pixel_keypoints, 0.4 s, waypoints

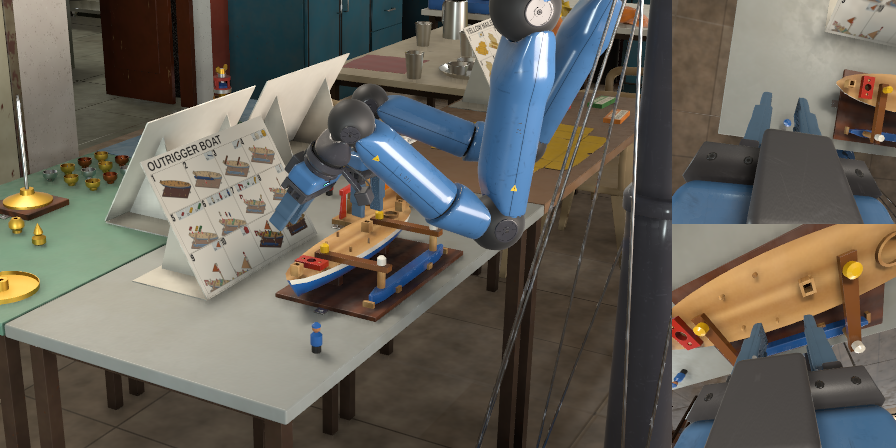R 65 -34 2285, -1 94 34, 67 -25 70, 48. L -86 -12 1872, -49 67 56, 51 -29 81, 30. Base. Camera 901, 0 -94 -35

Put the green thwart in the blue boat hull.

R573374547558457549581449545 L483415500457482500441495500 B500500500
